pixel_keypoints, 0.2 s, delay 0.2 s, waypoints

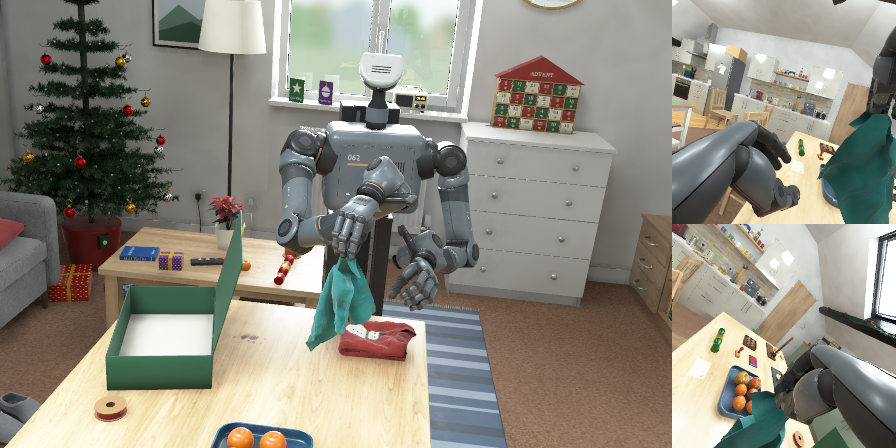R 33 64 1488, -28 96 0, -36 -11 -93, 0, tips 18 45 121, 24 57 124, 6 56 124, -13 52 121. L 153 169 1612, -68 61 -40, -54 -4 84, 31, tips 17 -23 123, 26 -70 125, 6 -71 125, -15 -72 121. Base. Camera 917, 7 -94 -34

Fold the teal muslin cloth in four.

R534465499519544500515542500t501507498i499493498m500497498r500500500 L594562498553600492570609491t500501500i500499500m500500500r500500500 B500500500
